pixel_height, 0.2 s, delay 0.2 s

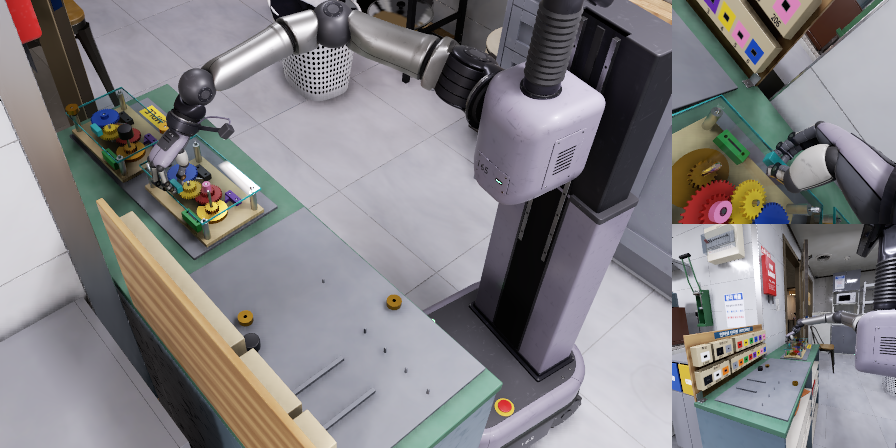R -320 962 991, 2 100 -1, -74 1 -67, 6, tips 13 29 104, 20 47 105, 5 48 104, -9 37 46. Base. Camera 1054, 0 74 68, 100 0 0

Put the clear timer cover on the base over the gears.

R175187083500500500494t508545465i493470481m498478486r500500500 B500500500
